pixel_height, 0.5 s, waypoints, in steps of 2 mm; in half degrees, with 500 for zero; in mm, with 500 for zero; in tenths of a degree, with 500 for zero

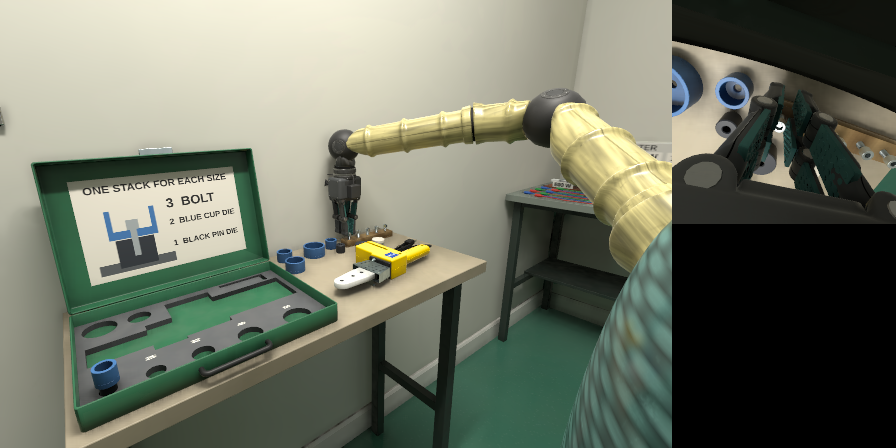R 20 292 964, -1 100 0, 79 0 61, 12. Base. Camera 1142, -1 28 96, 100 2 0

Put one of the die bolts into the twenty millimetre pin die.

R344220434500500500488 B500500500
